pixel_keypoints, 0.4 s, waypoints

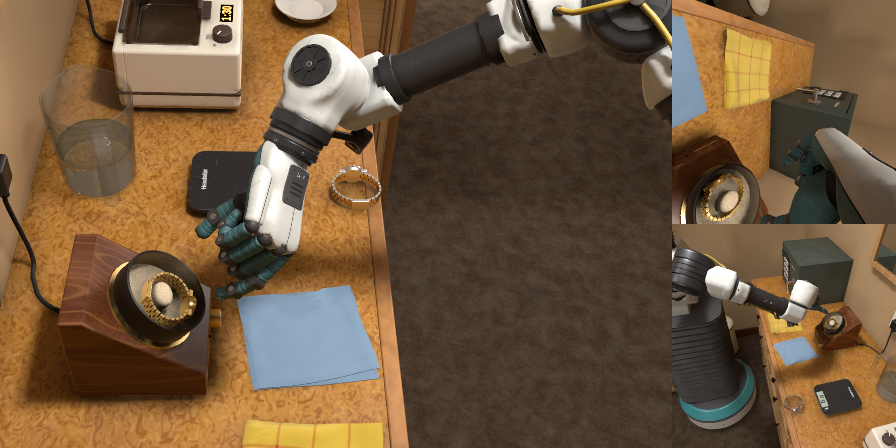R -126 38 938, -80 50 34, 32 83 -46, 40, tips 15 9 124, 15 85 126, 6 43 74, -10 40 66, -22 39 60. Camera 917, 7 -67 -74

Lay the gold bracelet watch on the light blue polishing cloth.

R426473500361533530356591520t500500500i500500500m500500499r500500500l500500500
